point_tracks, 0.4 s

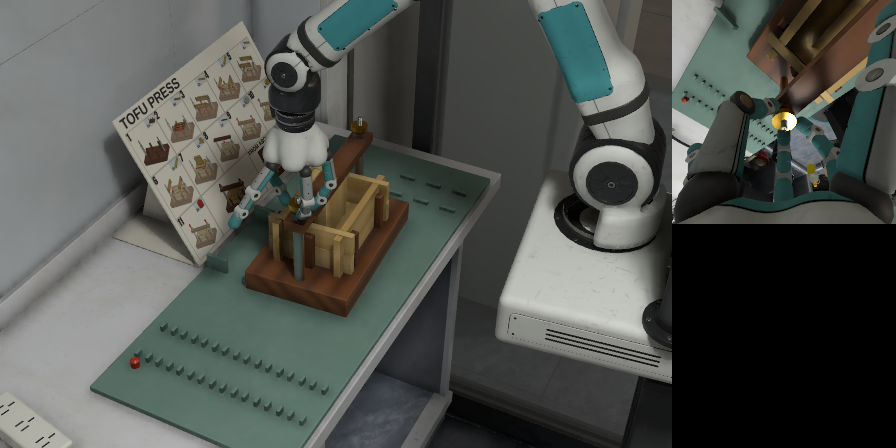R -62 -34 1655, 0 79 61, 82 35 -45, 29, tips 0 -22 146, 113 -36 129, 13 18 147, -13 18 147, -113 -37 129. Base. Camera 1960, 0 -79 -61
0: (294.8, 138.1, 1.582)
1: (284.1, 196.2, 1.666)
2: (308.9, 206.7, 1.644)
3: (0.000, -0.022, 0.146)
4: (0.113, -0.036, 0.129)
5: (0.013, 0.018, 0.147)
6: (-0.013, 0.018, 0.147)
7: (-0.113, -0.037, 0.129)
base: (0.000, 0.000, 0.000)

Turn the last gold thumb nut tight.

0: (295.2, 138.6, 1.582)
1: (289.6, 197.6, 1.664)
2: (303.3, 206.1, 1.646)
3: (0.000, -0.017, 0.144)
4: (0.111, -0.036, 0.131)
5: (0.010, 0.014, 0.145)
6: (-0.010, 0.013, 0.145)
7: (-0.111, -0.036, 0.131)
